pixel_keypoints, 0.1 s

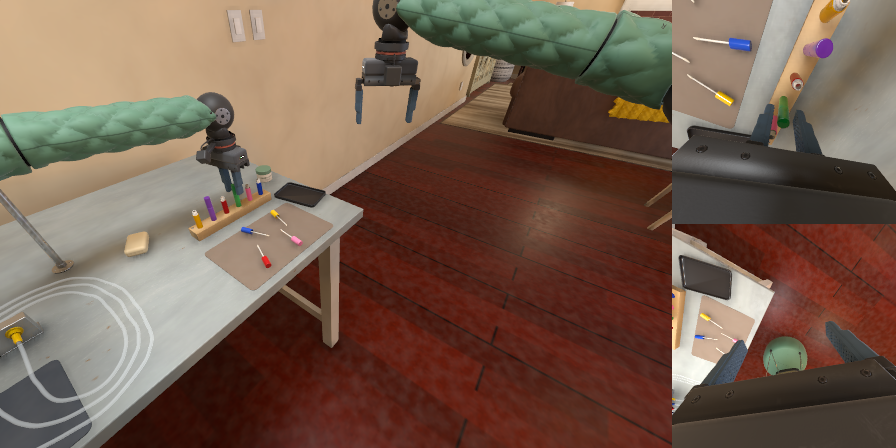R 115 -255 661, 0 79 62, 100 -5 6, 110. L -289 -101 787, 0 79 61, -90 -27 34, 28. Camera 494, 0 -78 -62

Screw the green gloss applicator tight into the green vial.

R553253500520341500573339500 L387379490391438492404443491
